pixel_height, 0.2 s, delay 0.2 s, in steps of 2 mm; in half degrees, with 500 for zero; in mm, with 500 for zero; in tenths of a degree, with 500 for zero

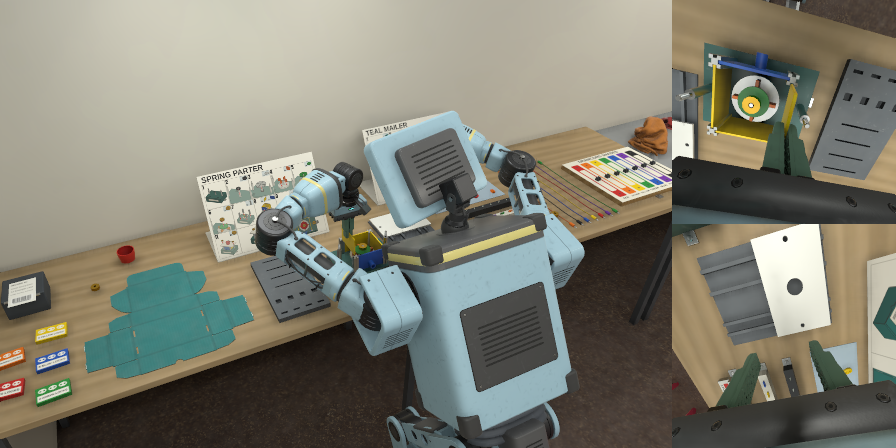R 301 1023 1656, 0 100 -1, -40 1 92, 60. L 25 1027 1384, 1 100 -1, -91 0 -41, 3. Base. Camera 2002, -1 58 81, 100 1 0

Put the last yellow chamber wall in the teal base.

R423185490 L347234483500500500497
